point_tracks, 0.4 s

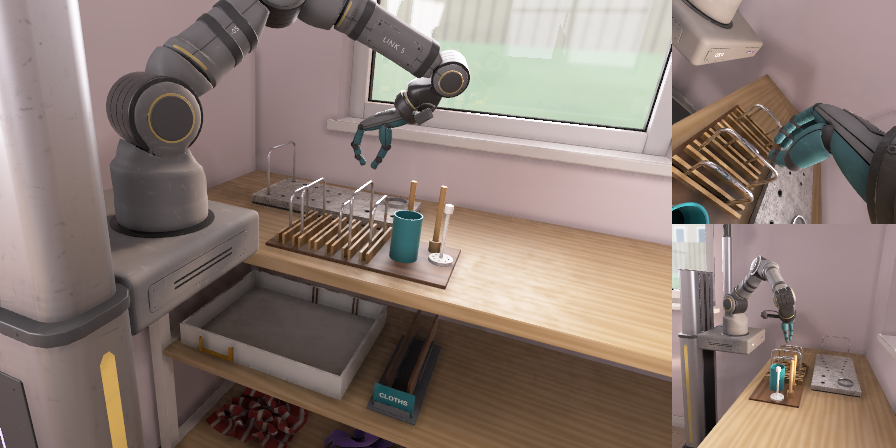R 63 -122 876, -16 88 45, -90 -32 29, 11, tips 13 27 104, 18 48 102, 3 52 105. Base. Camera 388, 6 -93 -37
0: (379.9, 98.9, 0.822)
1: (374.5, 162.8, 0.871)
2: (359.9, 158.4, 0.880)
3: (0.013, 0.027, 0.104)
4: (0.018, 0.048, 0.102)
5: (0.003, 0.052, 0.105)
base: (0.000, 0.000, 0.000)

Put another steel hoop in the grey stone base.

0: (376.2, 113.3, 0.832)
1: (371.9, 175.9, 0.881)
2: (355.8, 171.0, 0.891)
3: (0.013, 0.026, 0.105)
4: (0.020, 0.053, 0.105)
5: (0.005, 0.053, 0.105)
